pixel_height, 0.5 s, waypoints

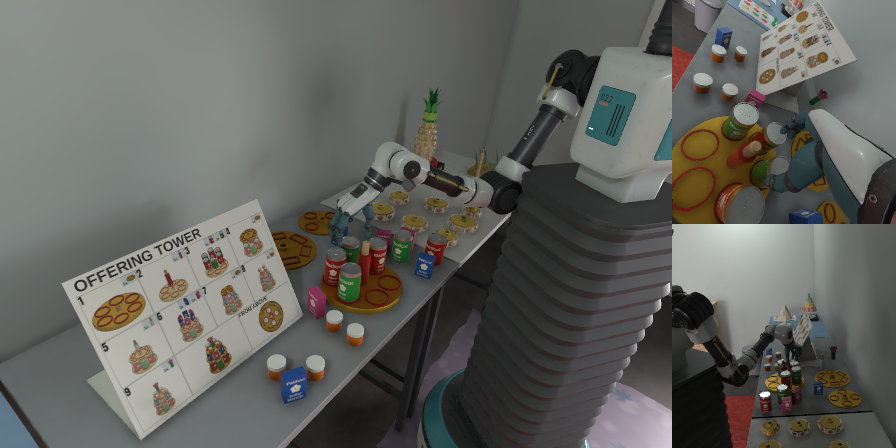R 80 582 942, -1 100 0, -89 -1 -46, 68, tips 15 5 125, 24 88 126, 6 88 126, -10 40 66, -21 40 59. Base. Camera 721, 3 50 86, 100 -6 0

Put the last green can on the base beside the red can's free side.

R404222122500472499500t500500500i500500500m500500500r500500499l500499501 B500500500
